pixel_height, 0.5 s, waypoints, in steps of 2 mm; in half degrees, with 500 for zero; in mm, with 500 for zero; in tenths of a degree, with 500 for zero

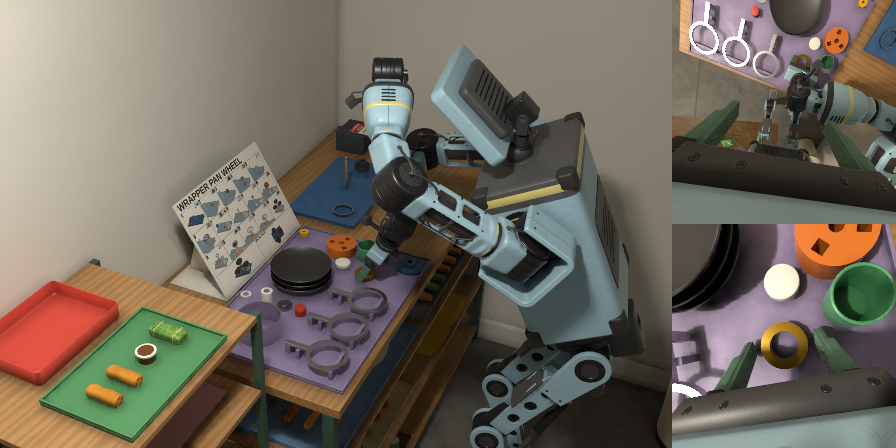R 88 1344 1866, -42 88 21, 44 0 90, 74. L 121 927 1783, 0 100 0, 29 0 96, 110. Base. Camera 2193, 0 54 84, 100 0 0

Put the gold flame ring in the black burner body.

R365270424500500500462 L383151633
